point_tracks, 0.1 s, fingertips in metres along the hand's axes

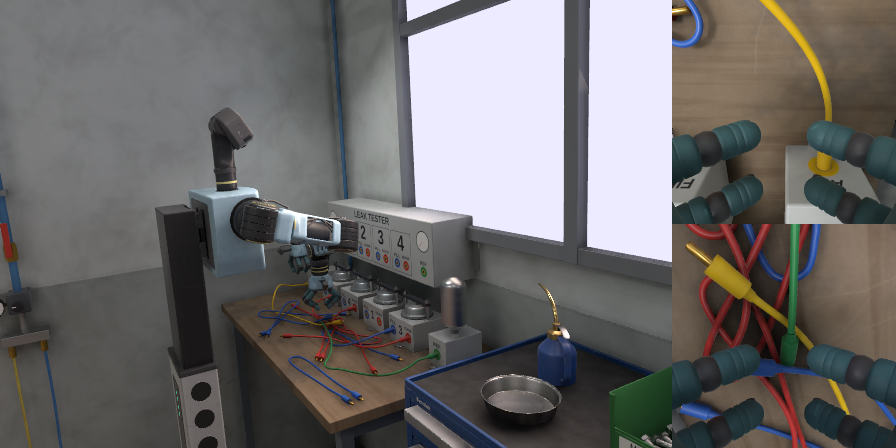R -48 306 1823, 7 98 16, -97 11 -24, 23, tips 19 -20 109, 19 20 109, -19 20 109, -19 -20 109. L -152 213 2183, 8 98 17, -44 -12 89, 23, tips 19 19 109, 19 -20 109, -19 -20 109, -19 20 109. Base. Camera 674, -7 -98 -17
0: (319.1, 276.5, 1.803)
1: (327.5, 308.3, 1.828)
2: (315.6, 310.1, 1.818)
3 thumb: (0.019, -0.020, 0.109)
4 index: (0.019, 0.020, 0.109)
5 middle: (-0.019, 0.020, 0.109)
6 ring: (-0.019, -0.020, 0.109)
10: (296.7, 245.7, 2.163)
11: (297.4, 272.2, 2.202)
12: (301.2, 274.3, 2.164)
13 thumb: (0.019, 0.019, 0.109)
14 index: (0.019, -0.020, 0.109)
15 middle: (-0.019, -0.020, 0.109)
16 ring: (-0.019, 0.020, 0.109)
base: (0.000, 0.000, 0.000)

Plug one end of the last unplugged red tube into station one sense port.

0: (321.4, 280.4, 1.759)
1: (329.9, 313.0, 1.783)
2: (317.7, 314.8, 1.773)
10: (296.7, 245.7, 2.163)
11: (297.4, 272.2, 2.202)
12: (301.1, 274.3, 2.164)
